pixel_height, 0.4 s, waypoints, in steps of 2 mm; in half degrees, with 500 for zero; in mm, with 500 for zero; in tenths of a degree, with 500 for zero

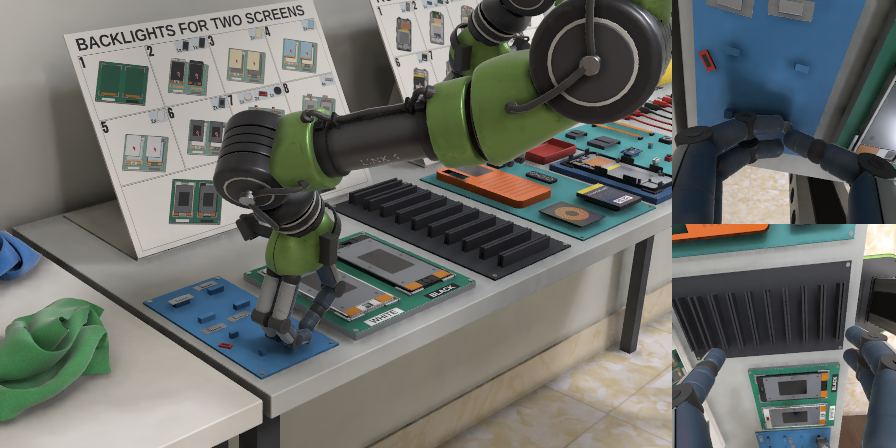R 194 427 1293, 0 100 0, 68 0 -73, 115, tips 0 -66 146, 12 65 147, -12 65 147. L -24 557 986, 0 100 -1, 63 1 77, 0, tips 0 8 128, 12 -8 131, -12 -7 130. Base. Camera 1366, 1 39 92, 100 -3 0

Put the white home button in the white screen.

R473139469500500500501t500500500i500500500m500501501 L311312417501502499500t500497500i500503499m500502499 B500500500
